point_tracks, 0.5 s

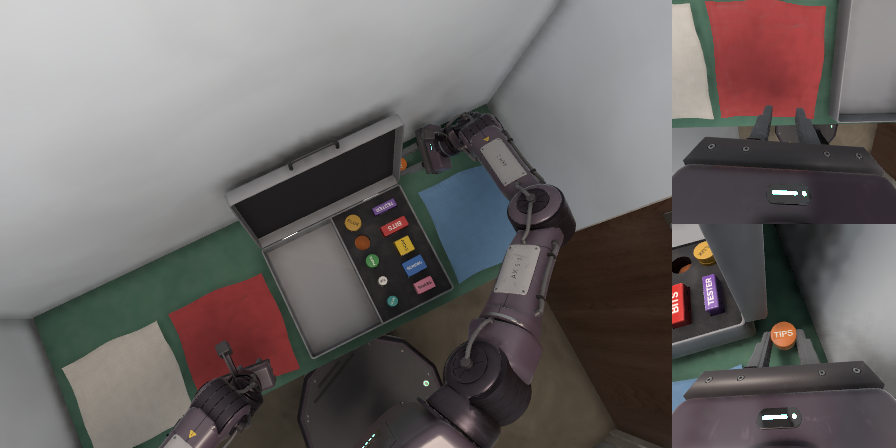R 169 -152 1316, -68 28 68, -23 -96 17, 34. L -186 312 1129, -7 -2 100, 94 -34 6, 33. Base. Camera 2110, 0 -18 -98
0: (440.6, 144.5, 1.235)
1: (404.6, 173.0, 1.312)
2: (399.2, 152.9, 1.321)
10: (243.5, 385.0, 1.009)
11: (260.8, 362.5, 1.130)
12: (237.7, 371.2, 1.127)
base: (0.000, 0.000, 0.000)

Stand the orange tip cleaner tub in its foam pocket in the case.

0: (453.8, 140.2, 1.184)
1: (415.4, 169.4, 1.261)
2: (410.0, 149.9, 1.270)
10: (243.4, 385.0, 1.009)
11: (260.8, 362.5, 1.130)
12: (237.6, 371.2, 1.127)
